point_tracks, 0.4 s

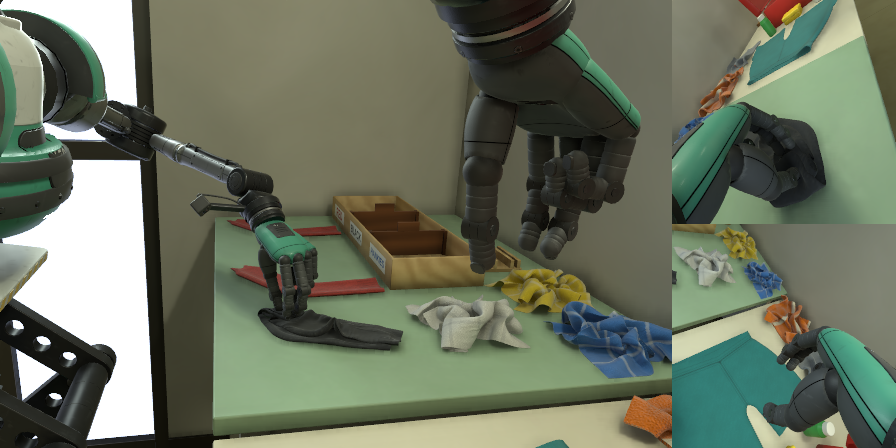R 117 12 354, -5 96 27, 78 -13 62, 49, tips 15 15 125, 23 79 126, 6 79 126, -10 40 66, -22 39 59. L -80 130 848, 8 99 9, -60 -2 80, 22, tips 15 -28 124, 24 -65 125, 6 -66 125, -10 -40 66, -21 -39 59. Base. Camera 377, 4 -96 -26
0: (540.6, 49.4, 0.322)
1: (480.9, 249.2, 0.333)
2: (541.6, 233.3, 0.375)
3: (0.015, 0.015, 0.125)
4: (0.023, 0.079, 0.126)
5: (0.006, 0.079, 0.126)
6: (-0.010, 0.040, 0.066)
7: (-0.022, 0.039, 0.059)
10: (277.1, 229.9, 0.837)
11: (277.4, 303.5, 0.865)
12: (291.3, 307.4, 0.831)
13: (0.015, -0.028, 0.124)
14: (0.024, -0.065, 0.125)
15: (0.006, -0.066, 0.125)
16: (-0.010, -0.040, 0.066)
17: (-0.021, -0.039, 0.059)
base: (0.000, 0.000, 0.000)

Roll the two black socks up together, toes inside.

0: (541.2, 49.5, 0.322)
1: (481.5, 249.2, 0.333)
2: (542.1, 233.3, 0.375)
5: (0.006, 0.079, 0.125)
7: (-0.021, 0.038, 0.059)
10: (275.2, 211.5, 0.834)
11: (275.1, 285.7, 0.864)
12: (289.7, 289.2, 0.829)
13: (0.015, -0.027, 0.124)
14: (0.024, -0.066, 0.125)
15: (0.006, -0.067, 0.125)
